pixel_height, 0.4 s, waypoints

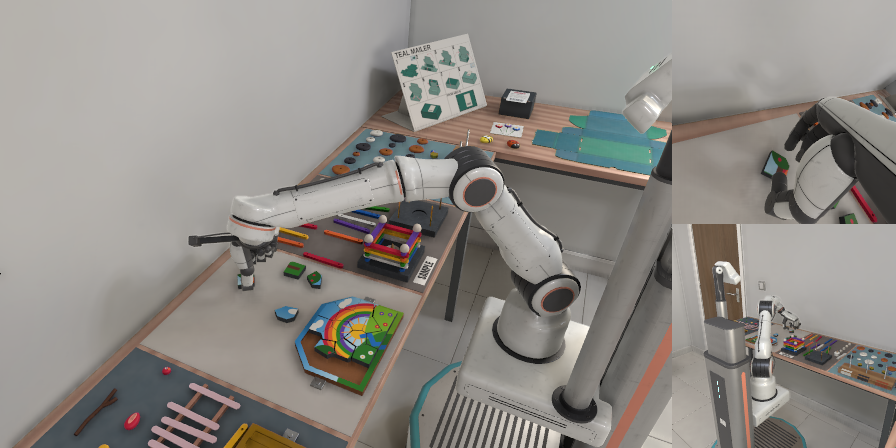R -221 764 891, -6 100 2, -18 -3 98, 23, tips 24 35 155, 24 98 157, 9 61 106, -14 57 94, -30 55 84. Camera 787, -1 57 82, 100 1 0

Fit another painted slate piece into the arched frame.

R246278010500499501499t500500500i500500500m500500500r500500500l501500500
